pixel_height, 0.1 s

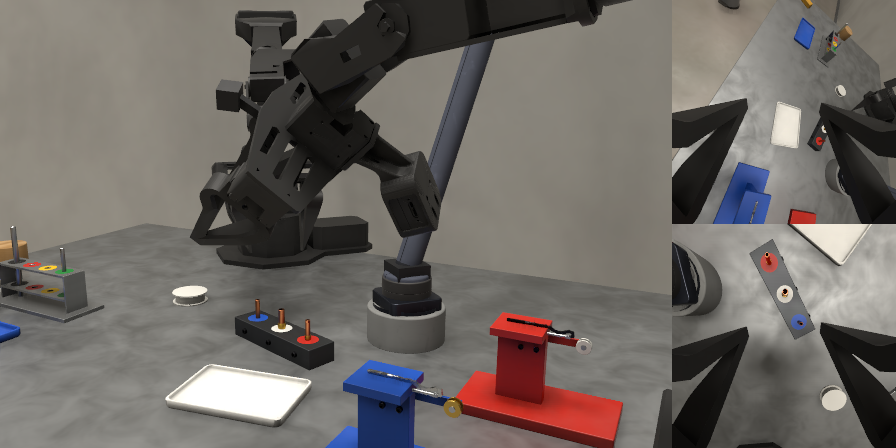R -78 197 789, 5 96 -26, -95 -3 -31, 66. L -88 94 483, -63 63 45, 22 -41 89, 66. Camera 321, 0 21 98, 100 1 0

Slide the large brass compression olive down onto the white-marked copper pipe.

R275238127500500500500 L223208227
